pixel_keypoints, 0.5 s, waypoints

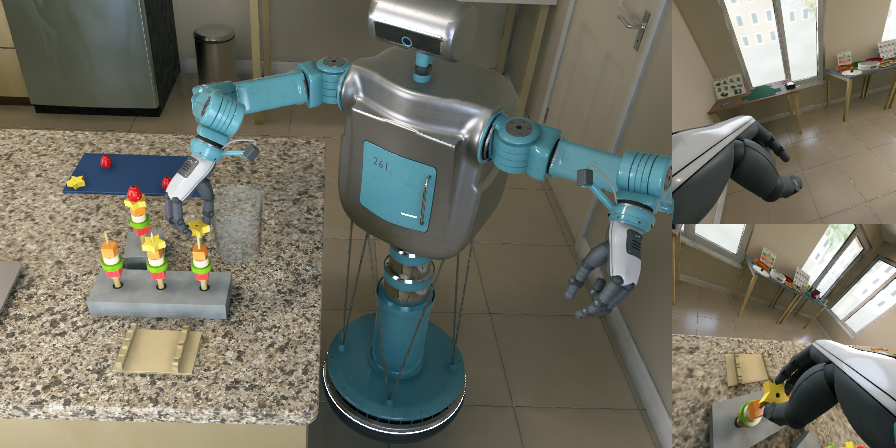R -273 3 1246, 3 83 55, -75 38 -54, 24, tips 16 21 124, 21 64 125, 4 57 126. L 373 120 1001, -53 70 48, -12 -62 78, 14, tips 15 -27 124, 15 -67 125, 7 -44 74. Base. Camera 991, 4 -78 -62

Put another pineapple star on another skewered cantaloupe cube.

R348426505365503501352511508t499507499i500496499m501495498 L796535500733600501744627498t500500500i500501500m500500500 B500500500
